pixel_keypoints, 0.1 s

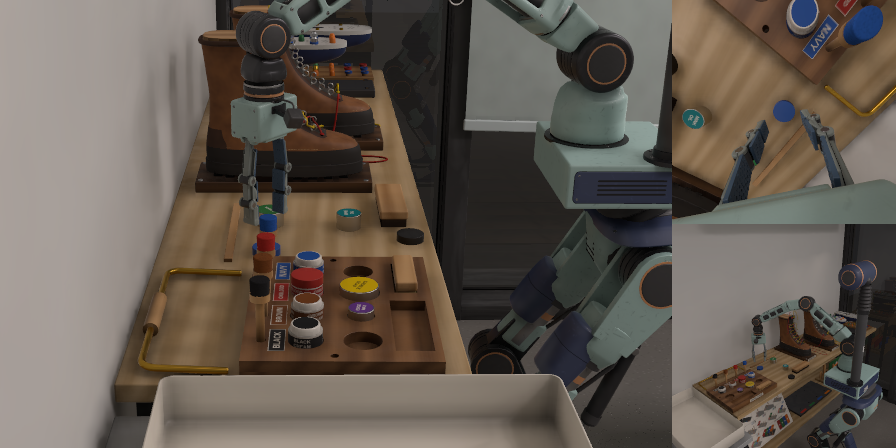R -115 -30 1721, -1 93 37, -60 29 -75, 59. Base. Camera 687, 1 -93 -37

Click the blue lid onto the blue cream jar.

R428370501 B500500500
